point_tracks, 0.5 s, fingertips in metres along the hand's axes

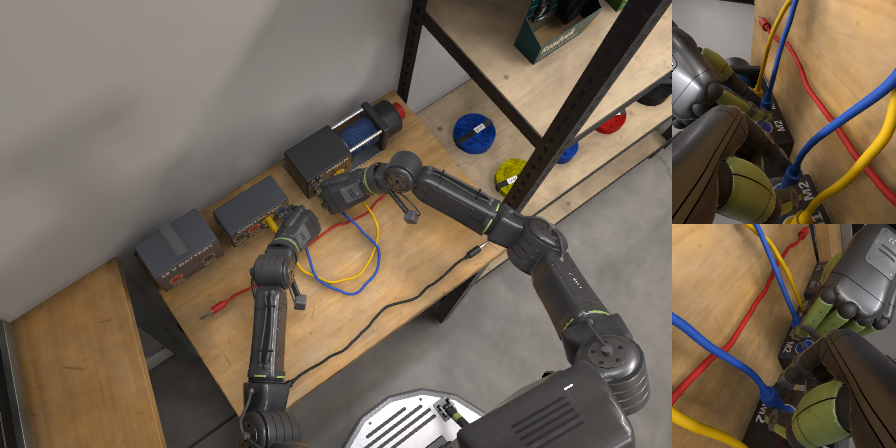R -15 -64 1476, -35 -16 92, -81 54 -21, 3, tips 16 34 124, 19 58 126, 7 45 63, -10 44 56, -22 42 51. L -96 -4 1456, -38 -27 89, -83 51 -20, 3, tips 14 -33 124, 16 -58 125, 7 -45 63, -10 -43 56, -22 -42 51. Base. Camera 1408, 1 -35 -94
0: (348.4, 200.9, 1.365)
1: (332.5, 191.2, 1.478)
2: (324.1, 196.7, 1.473)
3 thumb: (0.016, 0.034, 0.124)
4 index: (0.019, 0.058, 0.126)
5 middle: (0.007, 0.045, 0.063)
6 ring: (-0.010, 0.044, 0.056)
7 little: (-0.022, 0.042, 0.051)
10: (309.5, 237.1, 1.350)
11: (286.0, 224.1, 1.454)
12: (295.1, 218.6, 1.458)
13 thumb: (0.014, -0.033, 0.124)
14 index: (0.016, -0.058, 0.125)
15 middle: (0.007, -0.045, 0.063)
16 ring: (-0.010, -0.043, 0.056)
17 little: (-0.022, -0.042, 0.051)
base: (0.000, 0.000, 0.000)

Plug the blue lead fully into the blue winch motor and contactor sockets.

0: (346.1, 198.0, 1.367)
1: (329.9, 188.8, 1.480)
2: (322.5, 193.7, 1.476)
3 thumb: (0.020, 0.069, 0.107)
4 index: (0.022, 0.024, 0.106)
6 ring: (-0.010, 0.043, 0.056)
10: (307.0, 233.7, 1.351)
11: (284.2, 220.4, 1.455)
12: (292.0, 215.7, 1.459)
13 thumb: (0.019, -0.070, 0.106)
14 index: (0.023, -0.023, 0.106)
17 little: (-0.021, -0.041, 0.051)
